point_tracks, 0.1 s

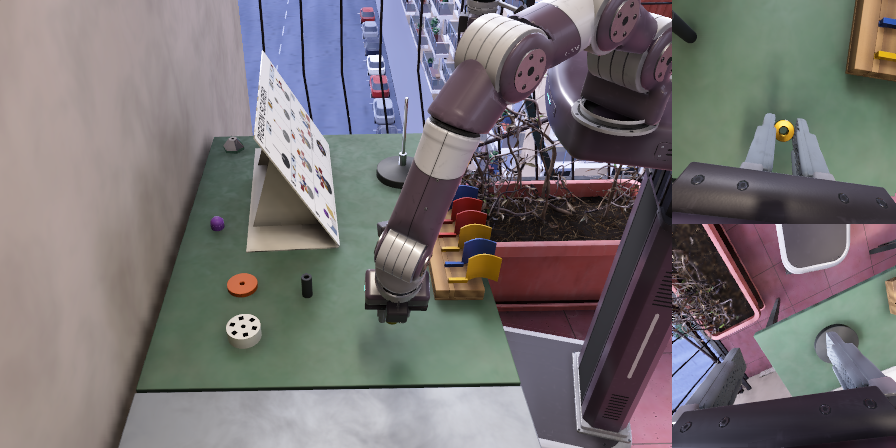R 320 -368 1364, 2 79 61, -26 59 -76, 94. L 94 148 983, 2 49 87, 100 2 -3, 23. Base. Camera 781, -1 -79 -61
0: (480.5, 11.3, 1.290)
1: (475.5, 54.6, 1.407)
2: (471.4, 73.6, 1.320)
10: (396.6, 283.0, 0.878)
11: (404.2, 312.0, 0.982)
12: (378.6, 311.4, 0.983)
base: (0.000, 0.000, 0.000)

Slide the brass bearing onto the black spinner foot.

0: (480.5, 11.2, 1.291)
1: (475.4, 54.6, 1.407)
2: (471.3, 73.5, 1.320)
10: (397.5, 244.8, 0.911)
11: (404.4, 276.3, 1.015)
12: (381.8, 275.6, 1.017)
